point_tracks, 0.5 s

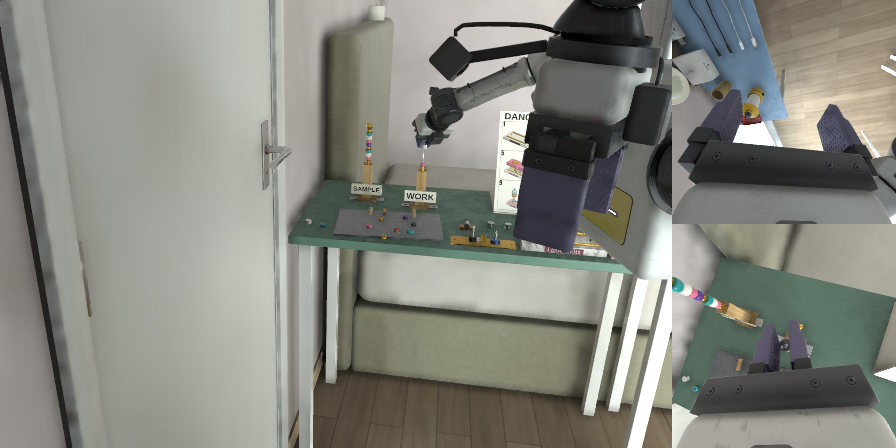R 247 -237 1724, -21 37 90, 96 -8 26, 15. L 167 -11 442, -8 93 36, 57 -25 78, 94. Camera 598, 2 -93 -36
0: (438.3, 116.3, 1.615)
1: (416.9, 139.1, 1.719)
2: (428.4, 138.6, 1.728)
10: (605.0, 34.2, 0.399)
11: (585.7, 190.6, 0.487)
12: (542.6, 227.8, 0.397)

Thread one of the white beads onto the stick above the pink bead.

0: (437.1, 131.5, 1.630)
1: (412.9, 153.3, 1.731)
2: (430.5, 152.4, 1.745)
10: (604.7, 34.2, 0.399)
11: (585.5, 190.6, 0.487)
12: (542.4, 227.8, 0.397)
